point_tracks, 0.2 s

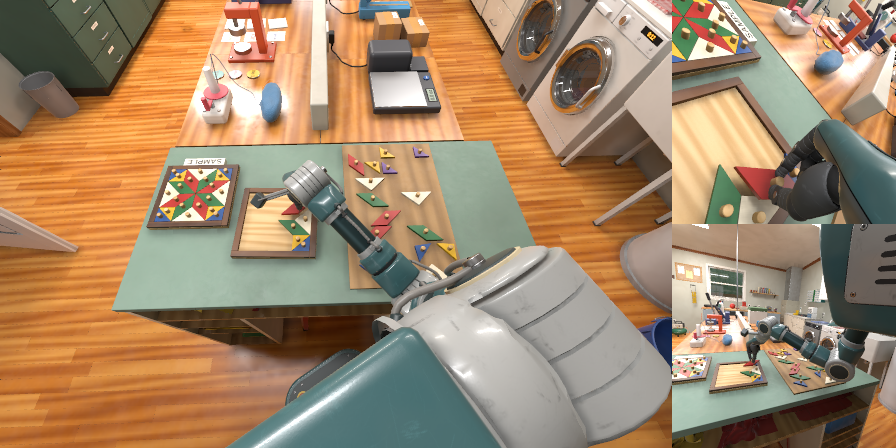R -107 -60 755, 1 50 87, -37 -80 47, 1, tips 15 34 125, 16 57 126, 6 44 68, -10 41 61, -21 40 55. Base. Head -32 60. Camera 695, 0 -49 -87
0: (289.6, 172.6, 0.651)
1: (297.4, 204.3, 0.750)
2: (295.0, 198.4, 0.759)
3: (0.015, 0.034, 0.125)
4: (0.016, 0.057, 0.126)
5: (0.006, 0.044, 0.068)
6: (-0.010, 0.041, 0.061)
7: (-0.021, 0.040, 0.055)
base: (0.000, 0.000, 0.000)
head: (-0.551, 1.052)

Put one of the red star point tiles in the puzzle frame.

0: (283.5, 174.4, 0.657)
1: (291.9, 205.5, 0.756)
2: (289.8, 199.9, 0.765)
3: (0.016, 0.040, 0.122)
4: (0.017, 0.051, 0.124)
5: (0.006, 0.043, 0.069)
